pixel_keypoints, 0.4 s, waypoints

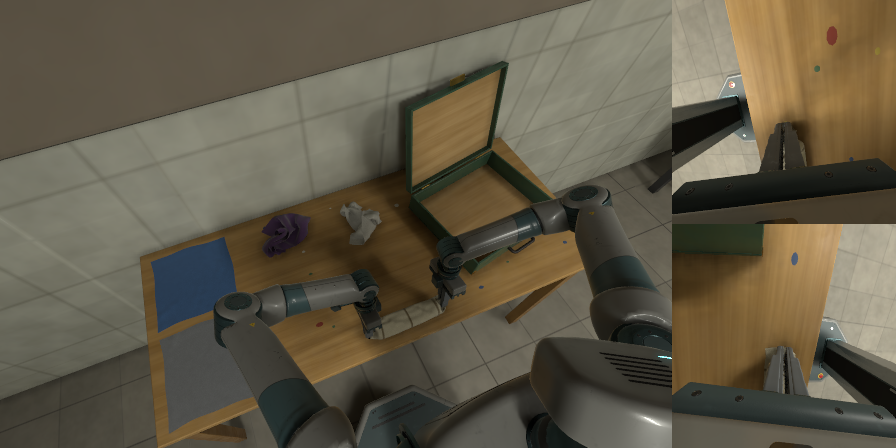R 356 258 1182, 12 70 71, 34 64 -69, 4. L 103 346 1136, 12 70 70, -34 -64 69, 4. Base. Camera 1168, -4 -54 -84

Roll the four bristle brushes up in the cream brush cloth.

R611589495603611502608623498 L531638493529656502534670498 B500500500
